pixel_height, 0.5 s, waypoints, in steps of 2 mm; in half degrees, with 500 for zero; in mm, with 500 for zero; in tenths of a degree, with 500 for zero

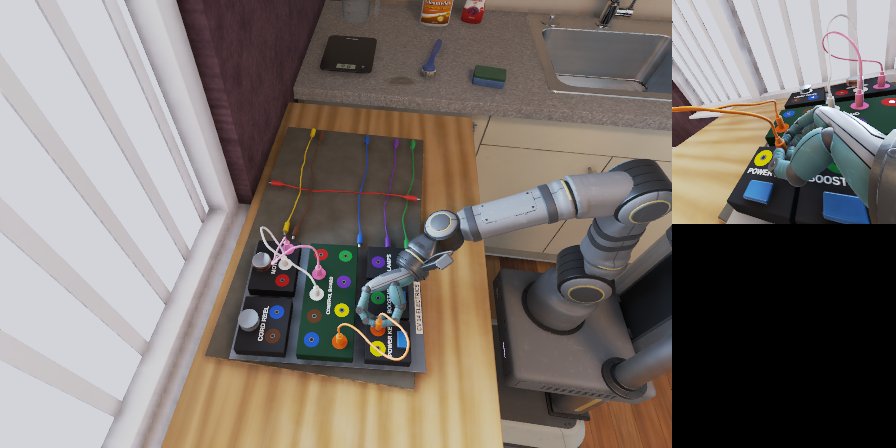R 68 663 280, -13 45 -88, -99 0 14, 0, tips 15 28 90, 15 47 92, 5 31 82. Base. Camera 1623, 0 79 61, 100 1 0

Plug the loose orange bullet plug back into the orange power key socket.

R377331474500500500500t501512494i503487491m499504506
